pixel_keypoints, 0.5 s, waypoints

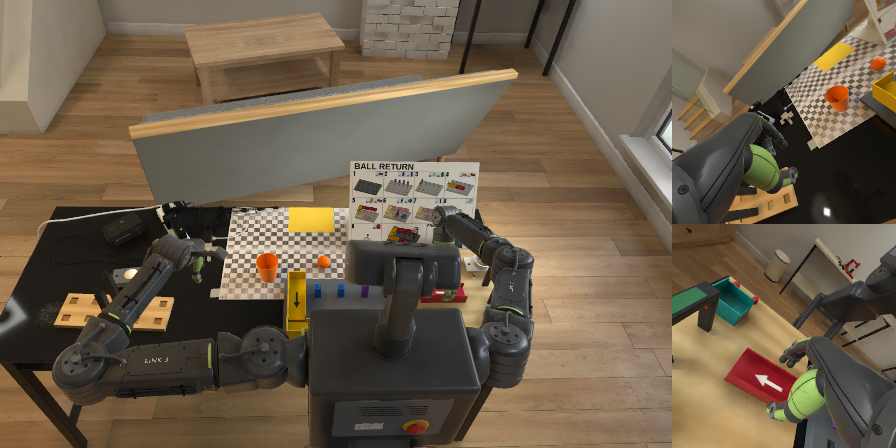R 328 192 1504, -5 71 70, 4 71 -71, 62, tips 15 8 124, 24 85 126, 6 85 125, -10 40 66, -21 39 59. L -354 123 1288, -4 70 72, 4 72 -69, 19, tips 15 -23 124, 15 -70 125, 7 -43 74, -10 -40 66, -22 -39 59. Base. Camera 1247, 5 -70 -71

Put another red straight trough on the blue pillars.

R614560509604585505608612512t500507500i500492500m500491500r500500499l500500499 L356522500363575502365562498t500500499i500500501m500500500r500500500l500500500 B500500500
